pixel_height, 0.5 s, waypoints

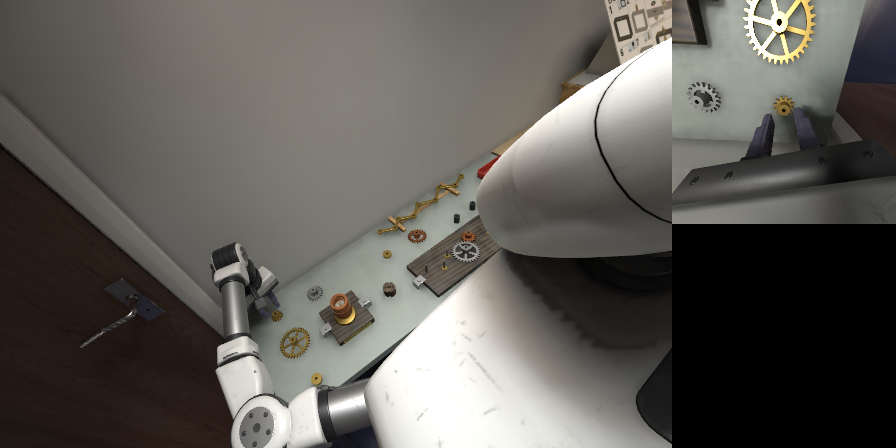R -373 698 443, 1 100 0, -68 1 -73, 29. Base. Camera 746, -18 68 71, 97 26 0

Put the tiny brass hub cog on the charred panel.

R274312021500500501500
